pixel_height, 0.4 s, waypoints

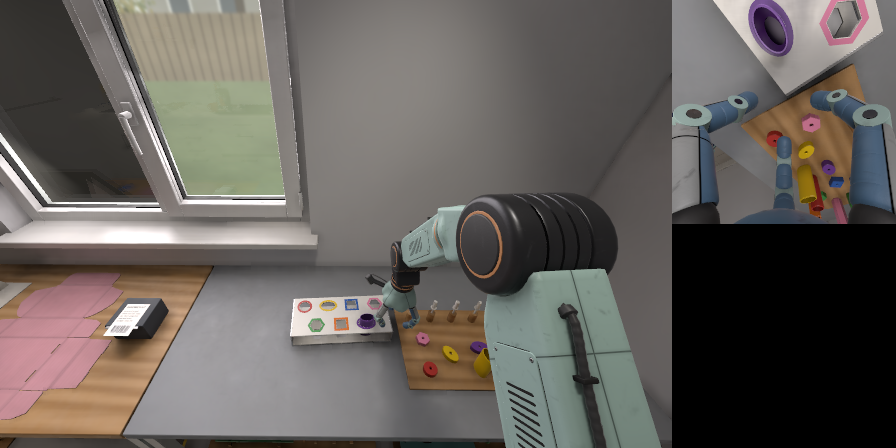R 170 667 452, -2 100 2, 89 1 46, 60, tips 0 -38 146, 33 19 146, -33 19 146. Base. Camera 799, 0 58 81, 100 0 0

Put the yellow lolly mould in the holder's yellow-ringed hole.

R446330143498524499499t500500500i500500500m500500500 B500500500
